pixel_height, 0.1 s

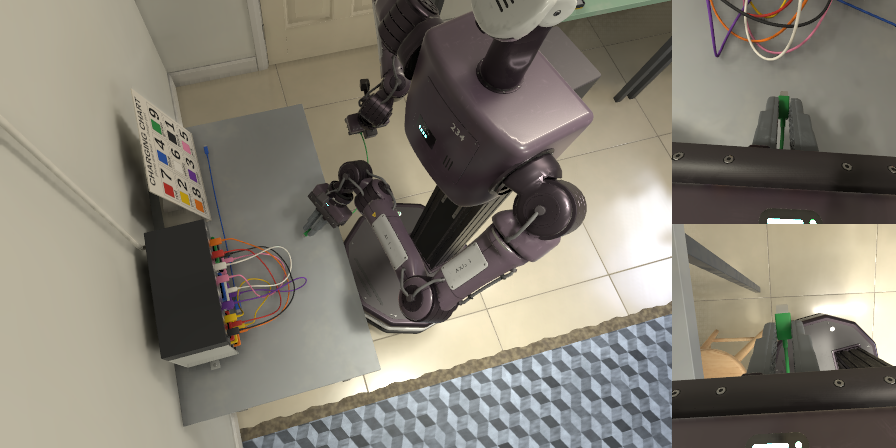R 115 1184 768, -11 94 33, 95 0 30, 14. L -26 1173 447, -53 75 -40, -61 0 79, 10. Base. Camera 1255, 3 93 37, 100 -4 0

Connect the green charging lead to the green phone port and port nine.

R344130079505483502486 L308229113495512507490 B500500500
